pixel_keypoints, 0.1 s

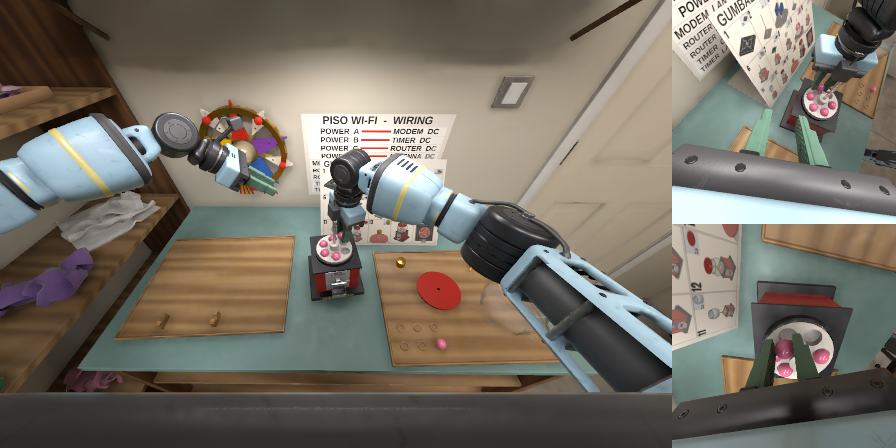R 20 30 630, -6 72 69, 42 64 -64, 23. L -165 -95 561, 67 34 66, 34 66 -67, 30. Base. Head 0 44. Camera 627, 0 -72 -70

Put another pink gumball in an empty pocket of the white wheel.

R511468507505512502509524510 L386405500 B500500500
